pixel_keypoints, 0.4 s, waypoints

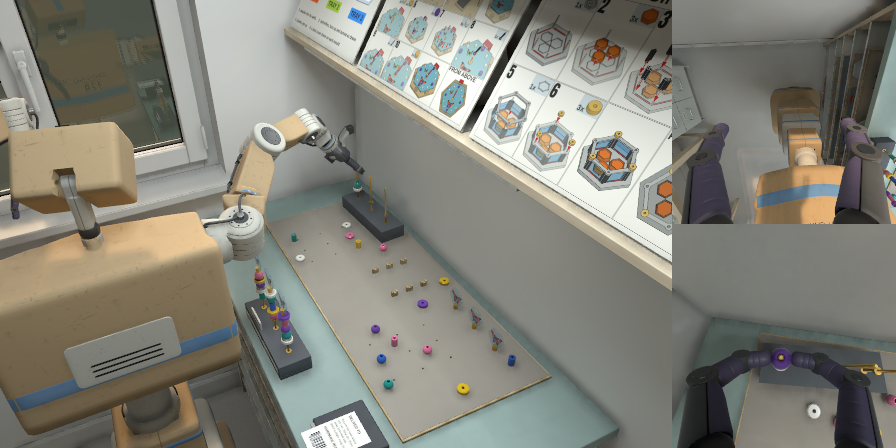R 71 -174 1772, 59 43 68, 51 46 -73, 19, tips 0 -21 130, 0 14 131. L -699 -44 1353, 5 83 55, 91 -27 32, 126, tips 0 75 146, 0 -74 147. Base. Camera 1001, -5 -83 -56

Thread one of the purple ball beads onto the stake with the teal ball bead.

R500405513520431511524436515t500502499i500497499 L196406500245460500181483500 B500500500
